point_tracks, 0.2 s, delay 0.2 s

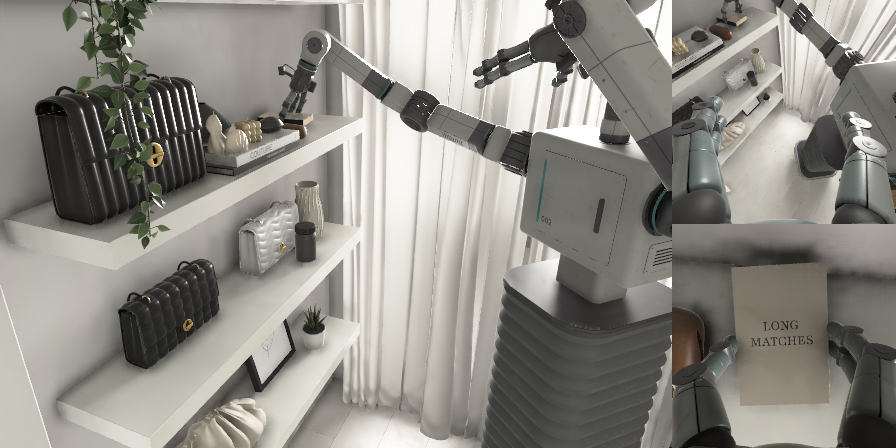R -151 -342 1560, -40 79 46, 27 -38 88, 94, tips 0 -58 146, 12 53 147, -12 53 147. L 322 -254 867, -20 20 96, 98 -1 21, 126, tips 0 75 145, 12 -74 147, -12 -74 147. Camera 1731, -1 -92 -39
0: (301.1, 79.1, 1.505)
1: (280.4, 117.9, 1.510)
2: (293.3, 111.1, 1.611)
3: (0.000, -0.058, 0.146)
4: (0.012, 0.053, 0.147)
5: (-0.012, 0.053, 0.147)
10: (563.6, 38.8, 0.752)
11: (556.6, 79.5, 0.882)
12: (481.1, 75.1, 0.851)
13: (0.000, 0.075, 0.145)
14: (0.012, -0.074, 0.147)
15: (-0.012, -0.074, 0.147)

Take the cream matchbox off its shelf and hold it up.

0: (309.6, 65.2, 1.480)
1: (290.9, 104.8, 1.485)
2: (298.1, 99.4, 1.574)
3: (0.000, -0.043, 0.147)
4: (0.012, 0.041, 0.147)
5: (-0.012, 0.041, 0.147)
10: (564.4, 38.9, 0.751)
11: (557.1, 79.6, 0.881)
12: (481.6, 75.2, 0.850)
